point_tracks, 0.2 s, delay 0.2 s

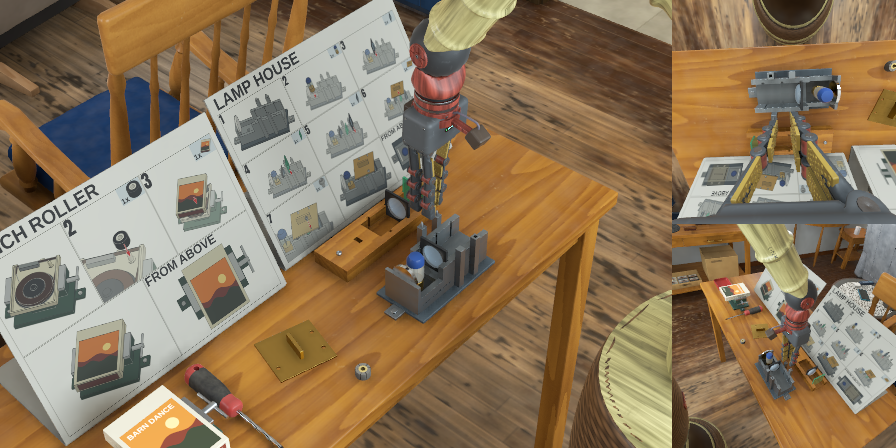R 142 -40 1651, 1 72 69, -69 51 -52, 20. Base. Camera 1206, -4 -74 -67
0: (432.8, 135.4, 1.568)
1: (436.8, 190.2, 1.662)
2: (419.9, 203.1, 1.641)
base: (0.000, 0.000, 0.000)

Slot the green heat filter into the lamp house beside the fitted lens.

0: (419.6, 97.5, 1.651)
1: (425.9, 152.8, 1.743)
2: (409.7, 164.7, 1.722)
